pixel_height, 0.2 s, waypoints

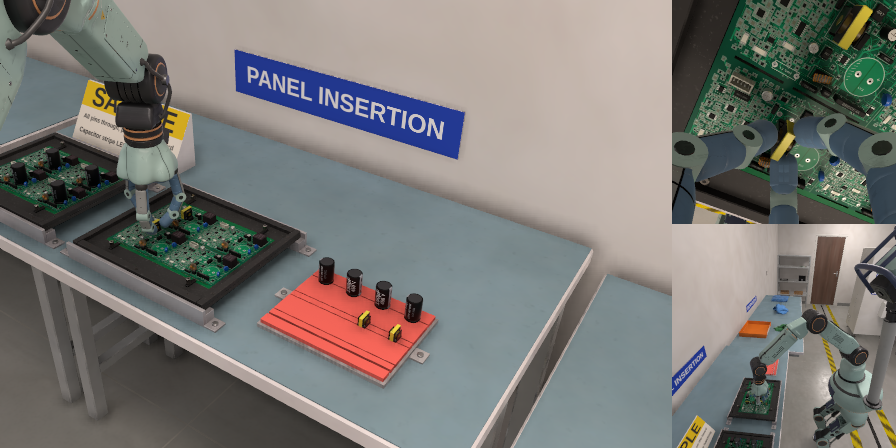R -277 626 972, 1 100 0, 84 0 -55, 14, tips 0 -13 146, 14 7 147, -14 8 146. Base. Camera 682, 2 54 84, 100 -4 0

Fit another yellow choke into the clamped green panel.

R153223052500500500486t500509496i487493493m513494493
